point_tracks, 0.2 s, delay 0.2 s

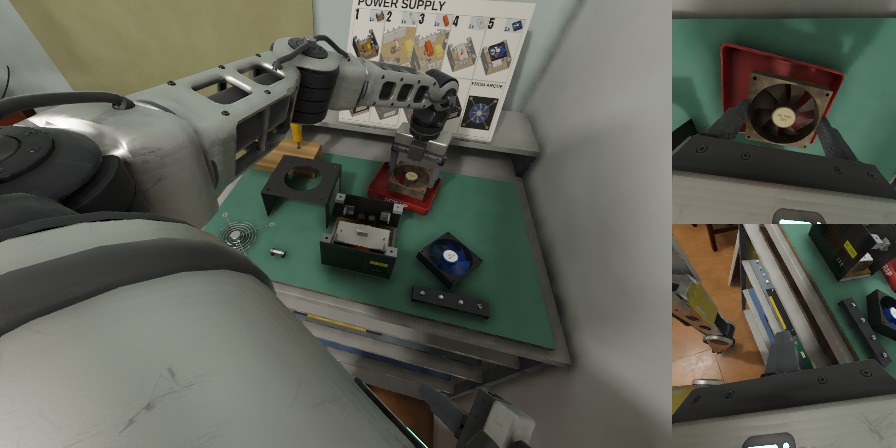R 142 259 404, -43 -10 90, 45 -88 12, 0. L 189 -120 662, 0 63 78, 88 36 -29, 91. Base. Head 44 51. Camera 506, 0 -63 -78
0: (508.3, 465.8, 0.296)
1: (425.4, 399.2, 0.402)
2: (430.8, 386.7, 0.405)
10: (423.2, 131.8, 0.568)
11: (432.7, 182.0, 0.645)
12: (389.7, 168.1, 0.678)
base: (0.000, 0.000, 0.000)
head: (0.766, 0.889)

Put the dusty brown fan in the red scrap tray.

0: (508.4, 465.9, 0.296)
1: (425.4, 399.3, 0.402)
2: (430.8, 386.6, 0.405)
10: (420.9, 141.2, 0.585)
11: (428.5, 188.3, 0.664)
12: (390.3, 175.7, 0.694)
head: (0.764, 0.888)
